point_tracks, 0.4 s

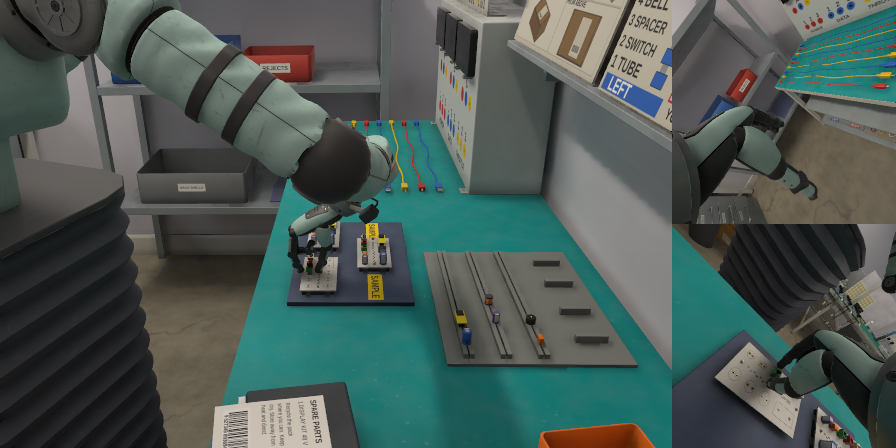R -44 71 993, 1 91 41, -100 -1 4, 8, tips 13 25 105, 13 54 105, 6 37 60. L -351 -300 1271, 1 91 42, -39 39 -84, 81, tips 13 10 103, 18 -89 104, 3 -89 105. Base. Camera 511, -2 -91 -42
0: (306.9, 198.5, 0.943)
1: (317.0, 265.8, 0.992)
2: (300.4, 265.5, 0.993)
3: (0.013, 0.025, 0.105)
4: (0.013, 0.054, 0.105)
5: (0.006, 0.037, 0.060)
10: (162.0, 22.5, 1.221)
11: (154.4, 86.5, 1.229)
12: (183.7, 77.3, 1.313)
13: (0.013, 0.010, 0.103)
14: (0.018, -0.089, 0.104)
15: (0.003, -0.089, 0.105)
base: (0.000, 0.000, 0.000)

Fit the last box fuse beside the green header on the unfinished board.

0: (306.6, 195.7, 0.941)
1: (317.7, 263.3, 0.990)
2: (299.2, 262.9, 0.992)
3: (0.013, 0.023, 0.105)
4: (0.012, 0.056, 0.105)
5: (0.006, 0.037, 0.062)
10: (161.9, 22.5, 1.221)
11: (154.4, 86.5, 1.229)
12: (183.7, 77.3, 1.313)
